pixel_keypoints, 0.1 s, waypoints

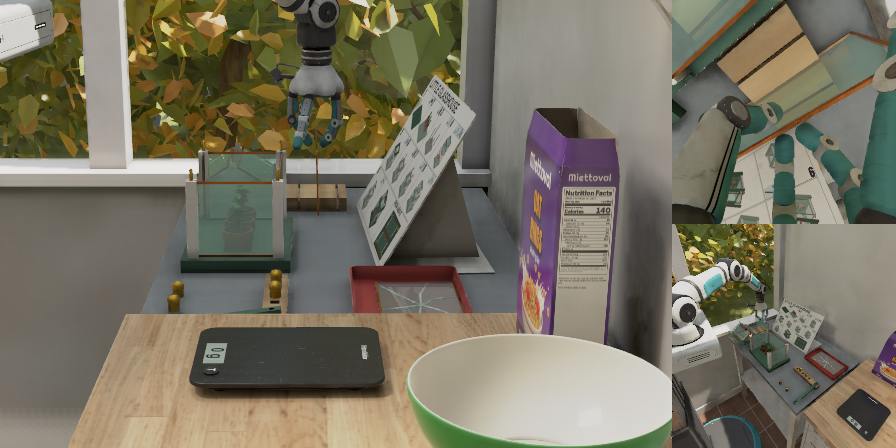R -38 -168 2215, 0 96 28, 100 0 2, 18, tips 0 -16 147, 109 -35 133, 11 15 146, -10 14 147, -113 -37 129. Base. Camera 594, 1 -96 -28

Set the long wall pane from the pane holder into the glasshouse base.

R480283500475373500485373500t500511499i504499496m495493500r505491499l500501501 B500500500
